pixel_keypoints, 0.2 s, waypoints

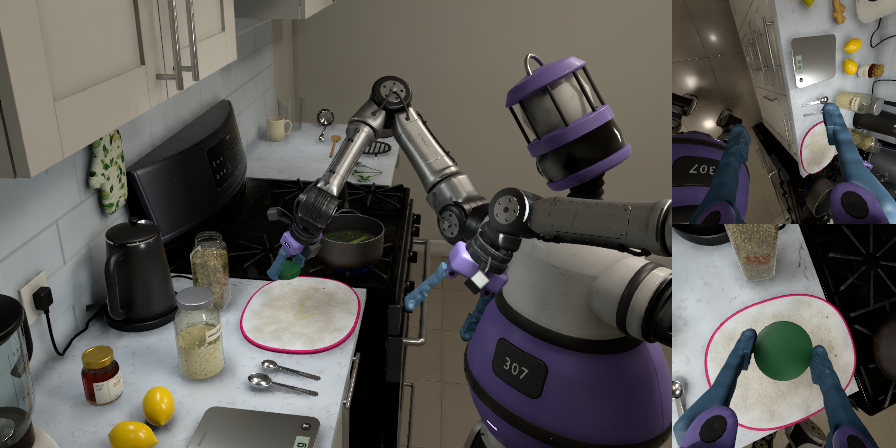R -115 99 1474, -37 65 66, 67 -31 68, 66. L 165 147 1011, -50 77 39, -87 -47 -16, 90. Camera 828, 0 -91 -41

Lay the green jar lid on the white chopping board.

R476541506447596511472580504 L646551500
